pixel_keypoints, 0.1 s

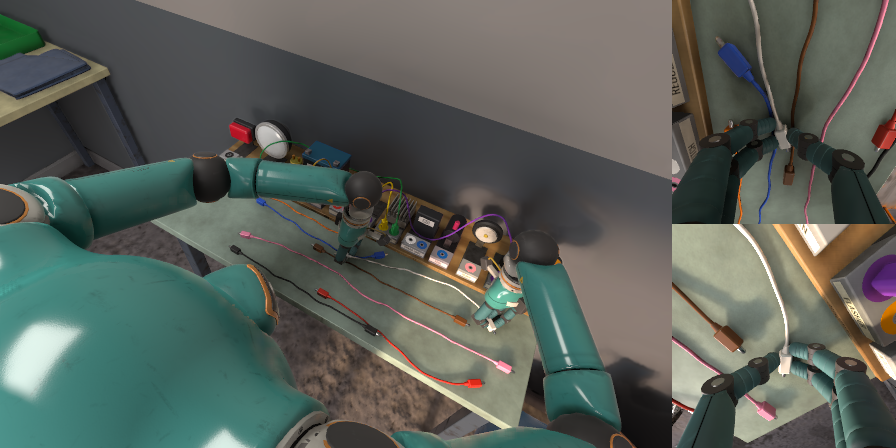R 334 210 771, -1 70 71, 93 -26 27, 8, tips 0 -12 144, 12 13 145, -12 14 145. L 24 74 862, -12 59 80, -47 68 -57, 8, tips 0 11 144, 12 -16 146, -12 -12 147. Base. Camera 729, 5 -63 -77

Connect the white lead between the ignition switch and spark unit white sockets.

R671597502647646503654641500t500505498i500496499m500495498 L517504504506551505509542500t500491497i500508498m500510496 B500500500
